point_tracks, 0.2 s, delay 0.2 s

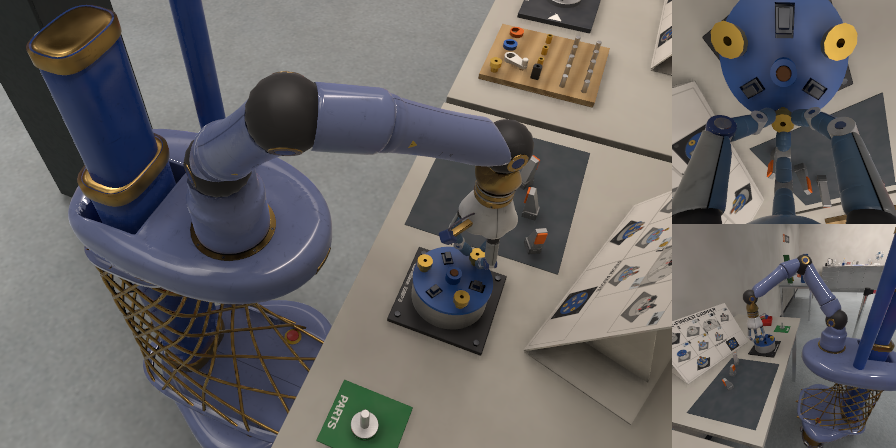R 242 49 1063, 2 62 78, -12 -77 62, 19, tips 0 -19 146, 14 9 146, -15 8 145. Base. Camera 1817, -2 -62 -78
0: (488.9, 206.2, 0.969)
1: (479.9, 260.8, 1.051)
2: (473.9, 242.5, 1.075)
3: (0.000, -0.019, 0.146)
4: (0.014, 0.009, 0.146)
5: (-0.015, 0.008, 0.145)
base: (0.000, 0.000, 0.000)

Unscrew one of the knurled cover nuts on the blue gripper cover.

0: (489.3, 205.6, 0.969)
1: (483.7, 254.2, 1.058)
2: (470.9, 247.5, 1.068)
3: (0.000, -0.007, 0.141)
4: (0.001, -0.001, 0.138)
5: (-0.001, 0.001, 0.138)
